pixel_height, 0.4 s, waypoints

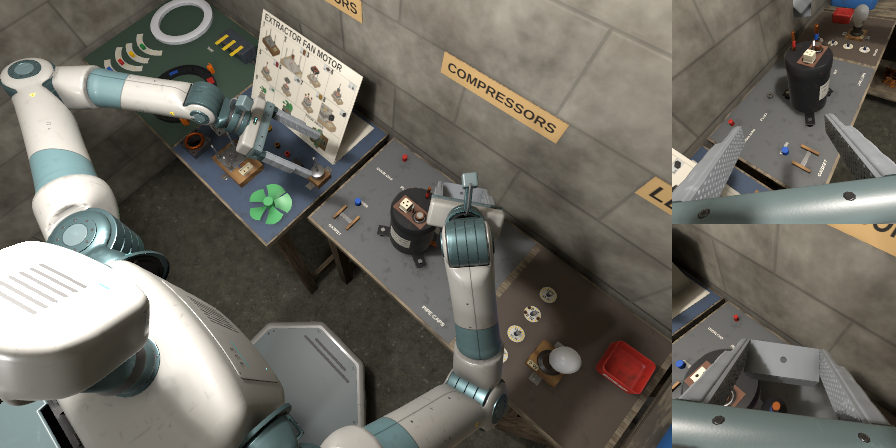R 200 771 399, 19 68 71, 97 0 -26, 83. L -138 781 526, 78 61 -13, -16 0 -99, 100. Base. Camera 1068, -9 91 40, 100 10 0

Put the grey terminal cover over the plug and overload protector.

R415194288497561502490 L309153287 B500500500
